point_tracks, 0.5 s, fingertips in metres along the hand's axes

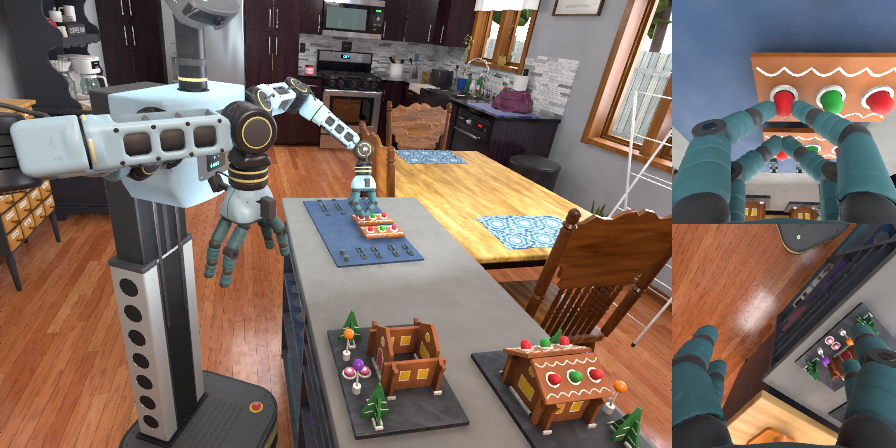R -145 59 692, -8 90 43, 60 -30 74, 112, tips 19 -66 131, 19 66 131, -19 66 131, -19 -66 131. L 98 -40 1478, 1 99 10, 96 -4 28, 11, tips 19 13 130, 19 -14 130, -19 -7 130, -19 4 129. Base. Camera 653, 8 -90 -43
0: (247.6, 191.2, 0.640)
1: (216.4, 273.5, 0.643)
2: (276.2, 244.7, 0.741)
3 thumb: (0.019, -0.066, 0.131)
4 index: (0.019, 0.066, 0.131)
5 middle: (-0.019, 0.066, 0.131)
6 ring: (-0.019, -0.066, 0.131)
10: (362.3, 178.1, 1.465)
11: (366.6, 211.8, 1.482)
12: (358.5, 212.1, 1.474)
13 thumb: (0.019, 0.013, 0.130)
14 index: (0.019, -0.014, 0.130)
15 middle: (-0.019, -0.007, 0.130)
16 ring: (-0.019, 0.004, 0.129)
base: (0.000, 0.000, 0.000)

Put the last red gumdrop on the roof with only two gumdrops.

0: (247.7, 191.2, 0.640)
1: (216.4, 273.5, 0.643)
2: (276.2, 244.7, 0.741)
10: (362.8, 179.2, 1.468)
11: (365.3, 212.8, 1.482)
12: (360.0, 213.0, 1.477)
13 thumb: (0.019, 0.004, 0.127)
14 index: (0.019, 0.000, 0.124)
15 middle: (-0.019, 0.005, 0.124)
16 ring: (-0.019, -0.008, 0.123)
